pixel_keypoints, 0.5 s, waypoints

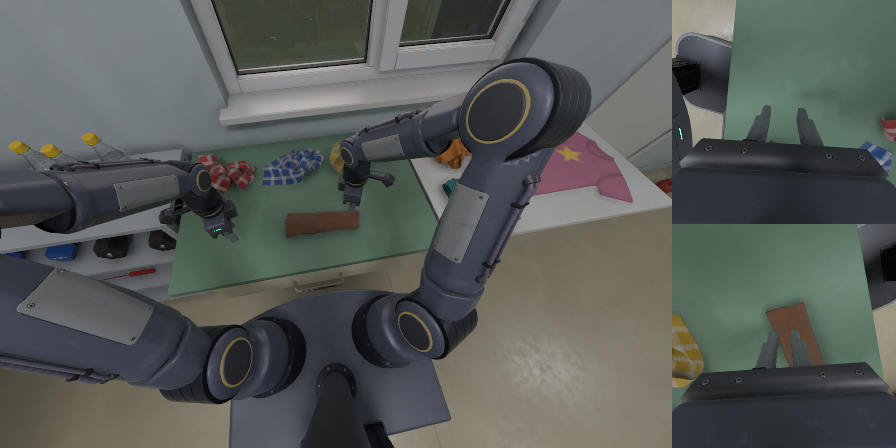R 54 -62 711, 0 50 87, -20 85 -49, 18. L -297 22 638, 0 50 87, -39 -80 46, 36. Base. Head -10 60. Camera 1432, 0 -50 -87

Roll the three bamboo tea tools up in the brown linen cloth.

R521462504517485507519505500 L435476601445498582445518588 B500500500
